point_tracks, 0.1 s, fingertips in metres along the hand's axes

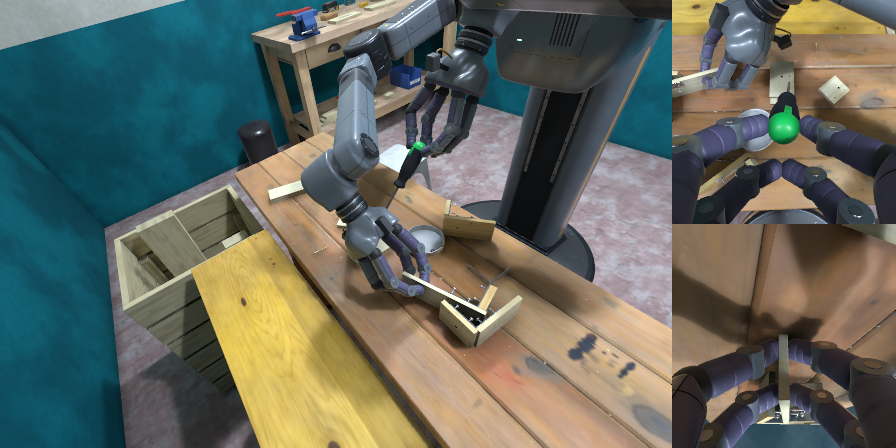R 149 118 607, 62 77 16, 63 -61 48, 1, tips 22 -10 175, 22 10 175, -22 10 175, -22 -10 175. L 186 -158 633, -31 85 43, -51 -53 68, 23, tips 22 21 175, 22 -21 175, -22 -9 176, -22 6 176. Camera 1304, -17 -71 -68
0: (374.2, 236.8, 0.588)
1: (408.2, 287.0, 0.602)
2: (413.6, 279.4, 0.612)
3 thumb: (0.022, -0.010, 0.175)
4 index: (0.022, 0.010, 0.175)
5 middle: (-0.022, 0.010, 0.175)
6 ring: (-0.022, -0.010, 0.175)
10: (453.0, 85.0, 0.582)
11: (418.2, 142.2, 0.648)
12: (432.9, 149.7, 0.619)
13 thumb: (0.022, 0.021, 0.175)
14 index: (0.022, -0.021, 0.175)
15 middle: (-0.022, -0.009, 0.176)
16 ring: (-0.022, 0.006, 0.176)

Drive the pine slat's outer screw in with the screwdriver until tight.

0: (374.3, 236.8, 0.588)
1: (408.4, 286.7, 0.602)
2: (413.6, 279.5, 0.612)
3 thumb: (0.022, 0.016, 0.161)
4 index: (0.022, -0.026, 0.153)
5 middle: (-0.022, -0.025, 0.153)
6 ring: (-0.022, 0.026, 0.153)
10: (453.1, 85.0, 0.582)
11: (421.2, 143.7, 0.642)
12: (429.8, 148.0, 0.625)
13 thumb: (0.022, -0.001, 0.166)
14 index: (0.022, 0.010, 0.161)
15 middle: (-0.022, 0.022, 0.157)
16 ring: (-0.022, -0.026, 0.156)
